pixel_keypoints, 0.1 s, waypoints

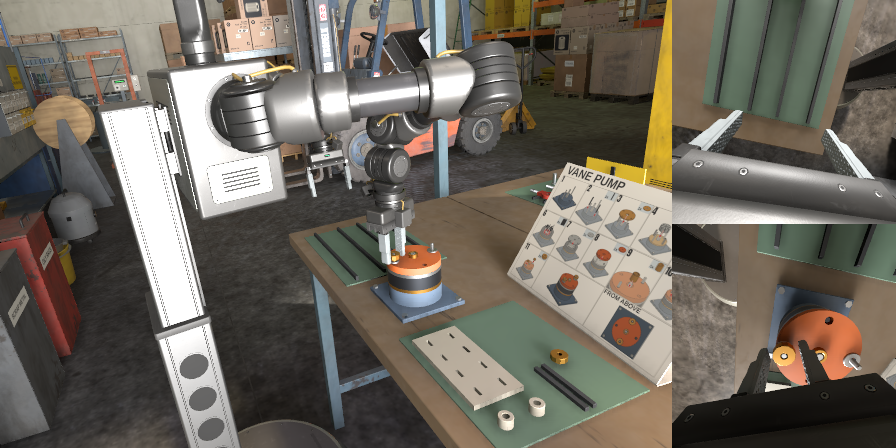R 129 68 1029, 11 92 37, 71 -33 63, 40. L -14 -111 1453, 20 97 14, -92 23 -30, 110. Base. Camera 575, -11 -92 -37

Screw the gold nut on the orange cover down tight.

R553469500551552494560535505 L487391500476453500513441500 B500500500
